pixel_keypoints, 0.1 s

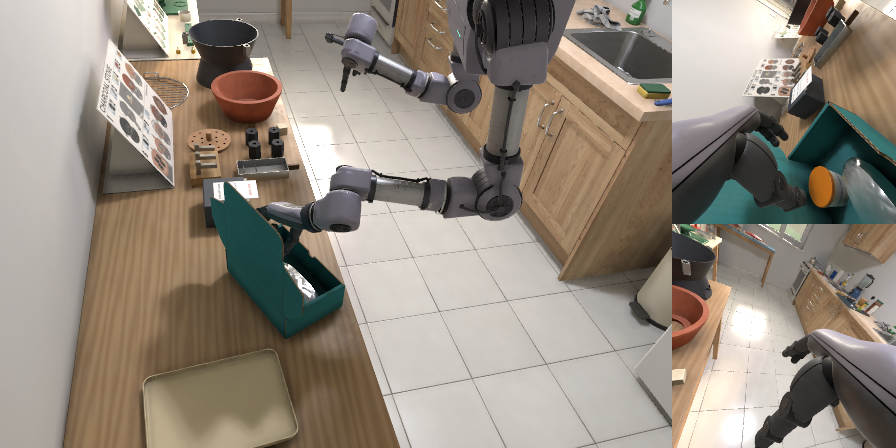R 35 -435 1549, -21 70 68, 24 -64 73, 96, tips 15 -12 123, 26 105 124, 5 106 125, -11 40 72, -27 36 69. L -151 36 1174, -56 69 45, 59 72 -36, 71, tips 15 -4 124, 24 -90 126, 5 -89 126, -11 -40 66, -27 -38 59. Base. Camera 1748, 8 -74 -67

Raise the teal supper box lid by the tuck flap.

R520227500t500500500r500500494l500501491 L461466500445546499422499501t500500500i500500500m500501500r500500500l500500500
